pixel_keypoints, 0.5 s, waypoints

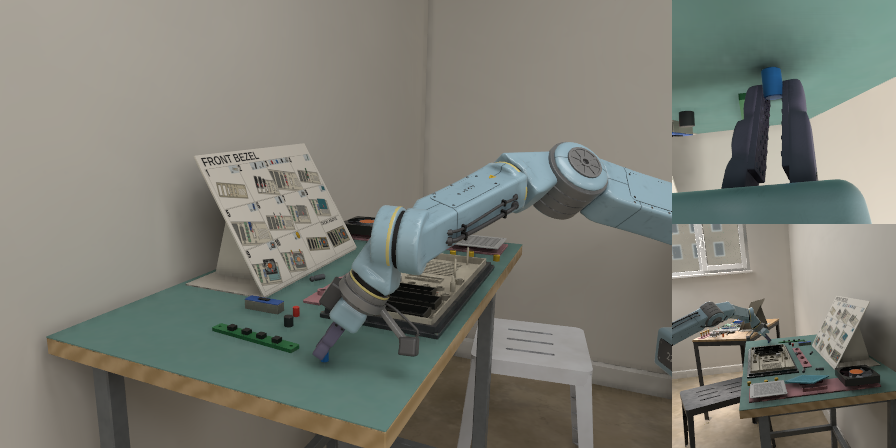R -18 174 767, -54 79 27, -18 20 -96, 10. Base. Camera 352, 0 -98 -21

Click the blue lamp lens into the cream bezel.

R559533560515621560511628574
